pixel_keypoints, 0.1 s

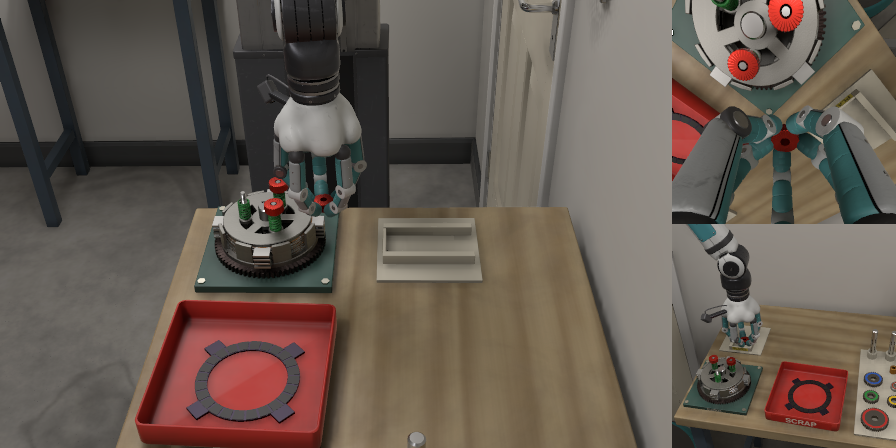R -17 -32 1037, 5 80 59, 97 10 -23, 20, tips 0 -17 146, 17 -6 146, 12 14 146, -12 13 147, -16 -6 146. Base. Camera 1562, -5 -80 -59

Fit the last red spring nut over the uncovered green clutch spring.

R443320514441442511460443517t500515491i479507487m484483486r518482485l520507487 B500500500
